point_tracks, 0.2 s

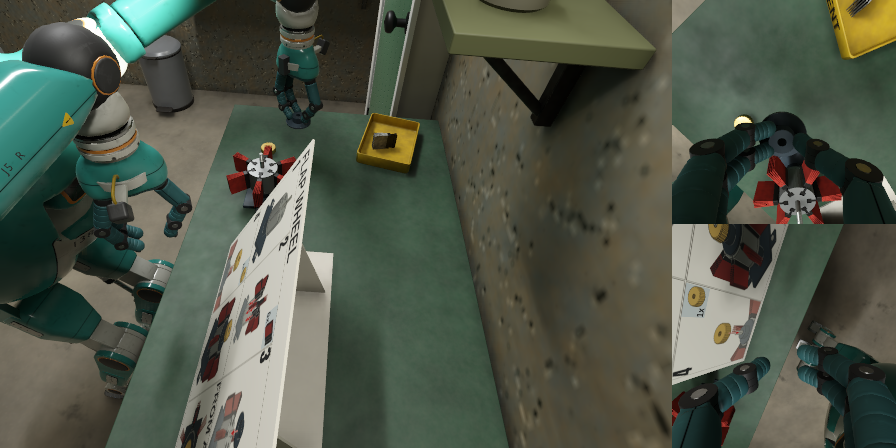R -250 11 520, -7 64 76, -93 24 -29, 26, tips 0 -22 145, 12 21 146, -12 21 147. L -76 -228 789, -5 64 76, 75 53 -40, 16, tips 0 17 145, 12 -16 146, -12 -16 146. Base. Camera 591, 6 -64 -77
0: (119.6, 164.3, 0.428)
1: (169.2, 227.3, 0.526)
2: (133.2, 235.5, 0.513)
3: (0.000, -0.022, 0.145)
4: (0.012, 0.021, 0.146)
5: (-0.012, 0.021, 0.147)
10: (296.8, 55.9, 0.698)
11: (304.3, 116.4, 0.782)
12: (291.9, 109.1, 0.797)
13: (0.000, 0.017, 0.145)
14: (0.012, -0.016, 0.146)
15: (-0.012, -0.016, 0.146)
base: (0.000, 0.000, 0.000)

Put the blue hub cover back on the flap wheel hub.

0: (119.6, 164.4, 0.428)
1: (169.2, 227.4, 0.526)
2: (133.3, 235.6, 0.513)
4: (0.012, 0.020, 0.146)
10: (288.7, 48.3, 0.666)
11: (295.3, 110.4, 0.754)
12: (286.7, 106.4, 0.761)
13: (0.000, 0.004, 0.139)
14: (0.012, -0.006, 0.142)
15: (-0.012, -0.006, 0.142)
